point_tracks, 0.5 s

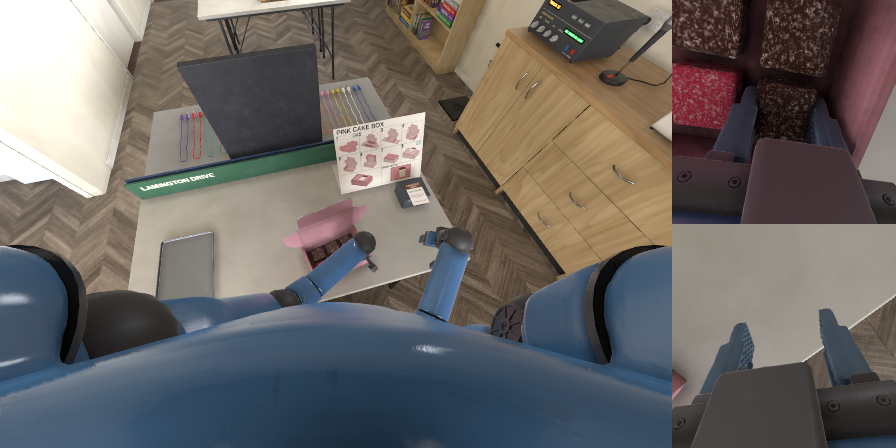R 357 66 840, 9 10 99, 97 21 -11, 61. L 70 123 935, -9 28 96, 90 -38 20, 45. Base. Head 0 63. Camera 919, 0 -45 -89
0: (442.5, 239.9, 0.721)
1: (419.2, 238.3, 0.845)
2: (441.2, 243.0, 0.836)
10: (357.1, 247.4, 0.820)
11: (358.6, 249.2, 0.941)
12: (344.7, 255.6, 0.928)
base: (0.000, 0.000, 0.000)
head: (0.000, 1.100)

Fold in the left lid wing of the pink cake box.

0: (442.6, 239.9, 0.721)
1: (419.3, 238.3, 0.845)
2: (441.3, 243.0, 0.836)
10: (357.2, 247.5, 0.823)
11: (359.6, 248.9, 0.945)
12: (343.8, 256.0, 0.930)
